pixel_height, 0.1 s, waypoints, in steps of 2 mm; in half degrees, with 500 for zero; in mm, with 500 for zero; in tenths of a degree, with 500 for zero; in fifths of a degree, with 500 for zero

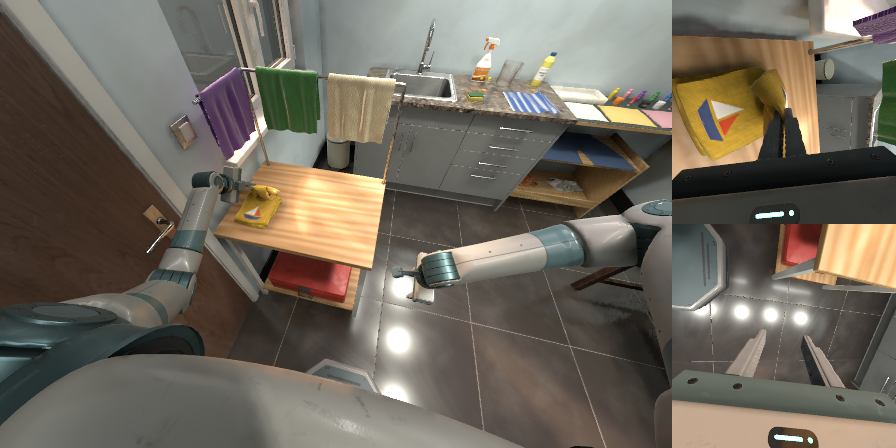R 251 708 292, 6 97 25, 22 -26 94, 60. L -363 663 722, 17 69 70, 17 -72 67, 5. Base. Head 14 52. Camera 1619, 0 79 61, 100 0 0

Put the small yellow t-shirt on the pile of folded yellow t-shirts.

R411285455 L250190471509500498495 B500500500 E501500
